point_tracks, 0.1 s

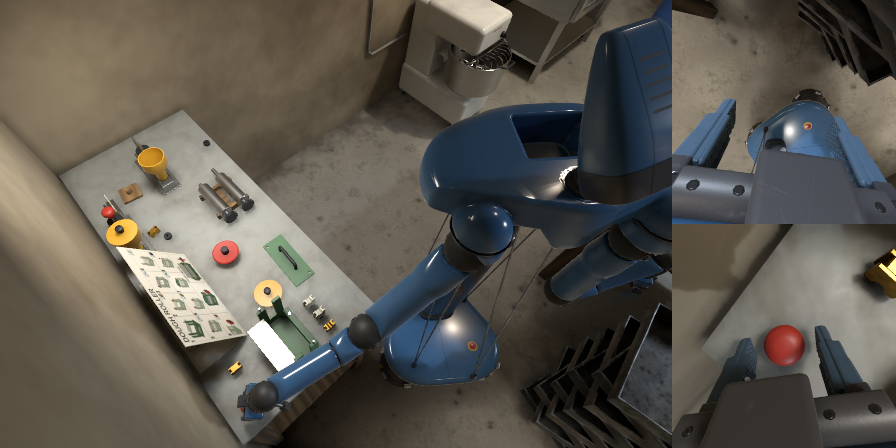R -278 567 1220, -40 48 78, -3 -86 51, 61. L 1052 217 1426, 7 49 87, -27 85 -46, 94. Base. Camera 1380, 1 -51 -86
0: (255.2, 399.7, 1.126)
1: (244.9, 418.9, 1.199)
2: (247.2, 390.3, 1.241)
10: (643.0, 269.6, 1.322)
11: (624.1, 297.0, 1.400)
12: (621.9, 268.3, 1.452)
base: (0.000, 0.000, 0.000)

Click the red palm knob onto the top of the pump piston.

0: (256.0, 400.2, 1.137)
1: (245.8, 418.7, 1.211)
2: (247.8, 391.5, 1.251)
10: (642.9, 269.6, 1.322)
11: (624.0, 296.9, 1.400)
12: (621.8, 268.3, 1.452)
